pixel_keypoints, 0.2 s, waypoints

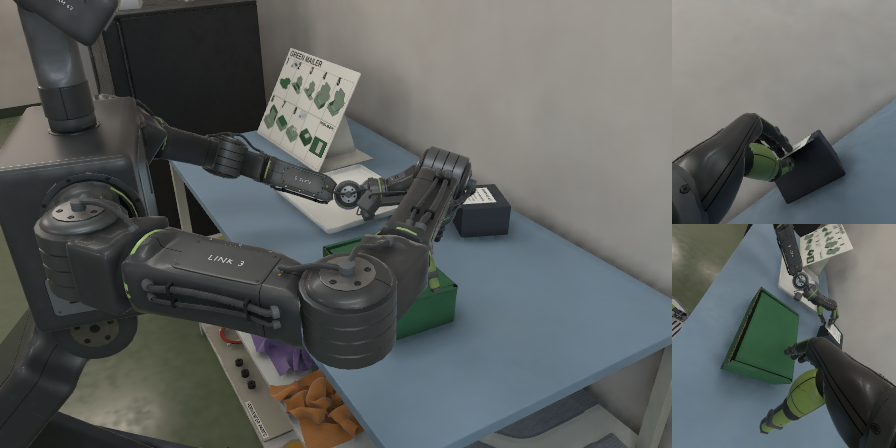R 143 72 956, 16 90 41, -15 -39 91, 96, tips 15 -12 123, 21 105 124, 4 106 125, -13 107 121, -28 104 102. L 250 -60 1345, 87 41 29, -50 78 38, 6, tips 15 -38 125, 22 -59 126, 4 -59 126, -13 -56 122, -28 -61 109. Base. Camera 1437, -3 -88 -48

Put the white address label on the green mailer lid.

R578464500t500500500i500500500l500500500 L564427500605465499609456501t500495500i499502499m500501499r500503500l500507500 B500500500
